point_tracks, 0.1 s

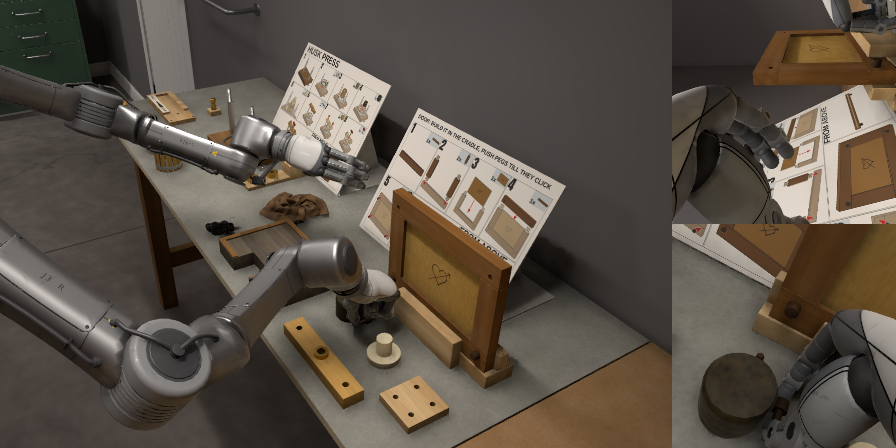R 55 174 1180, -10 75 66, 87 -26 43, 10, tips 16 32 134, 17 68 135, 7 48 71, -11 44 64. L 36 -92 1310, 87 30 39, -36 -14 92, 54, tips 13 -16 134, 25 -85 135, 6 -86 135, -11 -87 131. Base. Camera 791, 0 -85 -53
0: (373.5, 271.5, 1.101)
1: (357.5, 318.9, 1.174)
2: (371.0, 313.8, 1.186)
3: (0.016, 0.032, 0.134)
4: (0.017, 0.068, 0.135)
5: (0.007, 0.048, 0.071)
6: (-0.011, 0.044, 0.064)
10: (300.6, 158.5, 1.263)
11: (345.6, 177.1, 1.343)
12: (359.3, 179.7, 1.276)
13: (0.013, -0.016, 0.134)
14: (0.025, -0.085, 0.135)
15: (0.006, -0.086, 0.135)
16: (-0.011, -0.087, 0.131)
base: (0.000, 0.000, 0.000)

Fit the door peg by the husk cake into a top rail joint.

0: (372.9, 272.1, 1.097)
1: (359.6, 318.1, 1.173)
2: (369.1, 315.2, 1.180)
3: (0.016, 0.039, 0.133)
4: (0.017, 0.062, 0.134)
6: (-0.010, 0.045, 0.063)
10: (300.7, 158.5, 1.263)
11: (345.7, 177.1, 1.343)
12: (359.4, 179.7, 1.275)
